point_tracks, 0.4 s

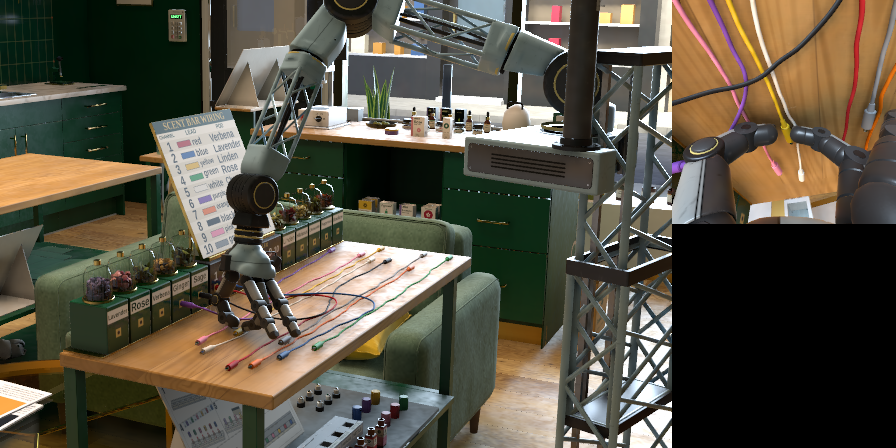R -197 214 2120, -10 99 3, 75 9 -65, 14, tips 0 -20 157, 30 125 156, 0 18 160, -30 124 157. Base. Camera 1569, 2 -98 -22
0: (244.4, 269.3, 2.116)
1: (233.2, 326.0, 2.131)
2: (244.8, 328.7, 2.109)
3: (0.000, -0.020, 0.157)
4: (0.030, 0.125, 0.156)
5: (0.000, 0.018, 0.160)
6: (-0.030, 0.124, 0.157)
base: (0.000, 0.000, 0.000)

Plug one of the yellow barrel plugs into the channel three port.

0: (238.0, 268.2, 2.122)
1: (226.9, 324.8, 2.138)
2: (238.4, 327.5, 2.115)
3: (0.000, -0.020, 0.158)
4: (0.030, 0.125, 0.157)
6: (-0.030, 0.125, 0.157)
